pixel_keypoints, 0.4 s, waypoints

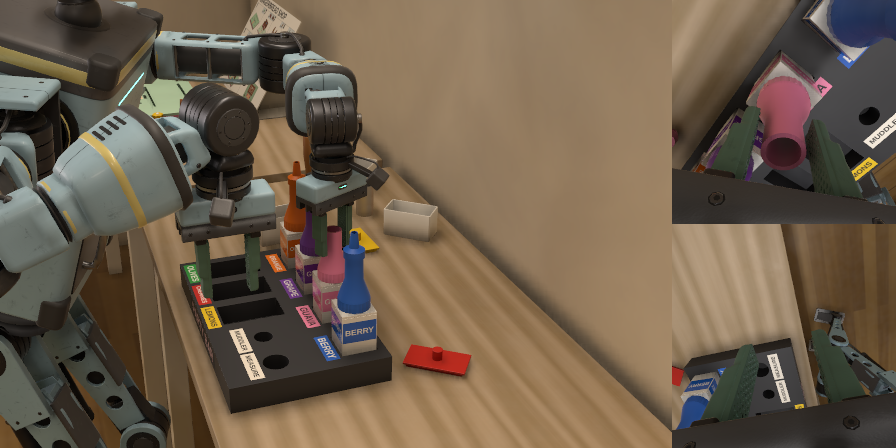R -129 71 1100, 1 90 43, -95 15 -29, 45. L -5 31 1459, 1 90 43, -72 30 -62, 39. Base. Camera 829, -1 -90 -43

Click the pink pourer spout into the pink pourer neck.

R387449500419578500367591500 L495360483478477479513456487 B500500500
